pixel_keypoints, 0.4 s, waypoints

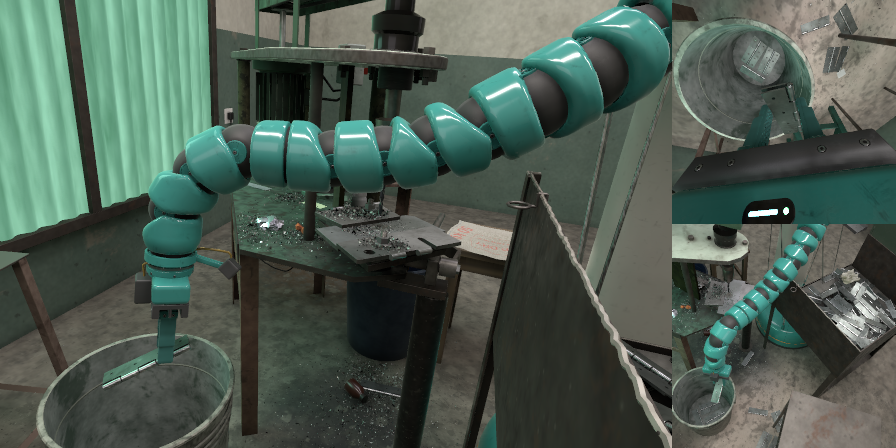R -257 184 626, -15 97 21, 40 26 -88, 36. Camera 898, 7 -94 -35

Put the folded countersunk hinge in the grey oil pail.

R355610604338695585338717612
